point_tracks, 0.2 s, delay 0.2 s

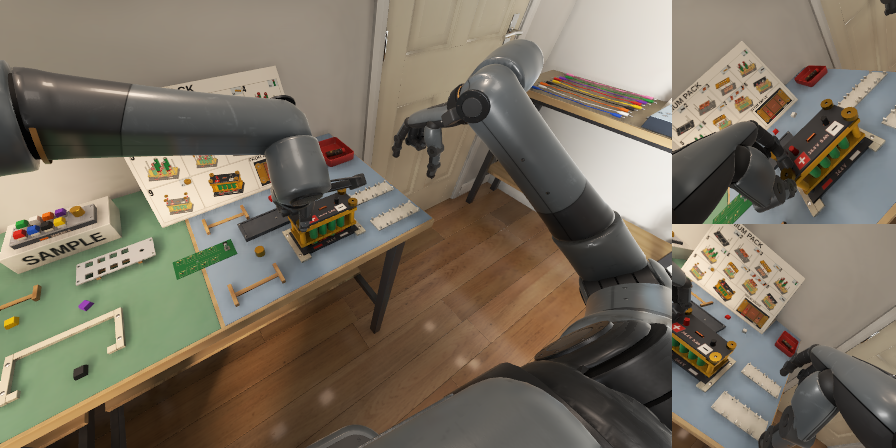R 168 -137 579, -1 69 73, -53 -62 57, 53, tips 17 -1 124, 28 93 126, 6 44 75, -13 40 67. L -72 -7 563, 0 69 73, 39 67 -63, 4, tips 17 -32 123, 25 -61 124, 6 -44 68, -13 -40 60. Base. Camera 504, 0 -69 -73
0: (429.0, 101.8, 0.491)
1: (426.5, 167.3, 0.558)
2: (402.5, 150.7, 0.600)
3: (0.017, -0.001, 0.124)
4: (0.028, 0.093, 0.126)
5: (0.006, 0.044, 0.075)
6: (-0.013, 0.040, 0.067)
10: (293.7, 172.2, 0.475)
11: (301.9, 223.7, 0.555)
12: (298.4, 216.0, 0.570)
13: (0.017, -0.032, 0.123)
14: (0.025, -0.061, 0.124)
15: (0.006, -0.044, 0.068)
16: (-0.013, -0.040, 0.060)
base: (0.000, 0.000, 0.000)

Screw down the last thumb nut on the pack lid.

0: (428.7, 101.8, 0.491)
1: (426.3, 167.3, 0.558)
2: (402.4, 150.8, 0.599)
4: (0.028, 0.092, 0.125)
10: (292.8, 171.7, 0.476)
11: (298.6, 222.8, 0.557)
12: (299.8, 215.9, 0.570)
13: (0.019, -0.052, 0.116)
14: (0.024, -0.041, 0.116)
15: (0.006, -0.044, 0.064)
16: (-0.013, -0.041, 0.058)
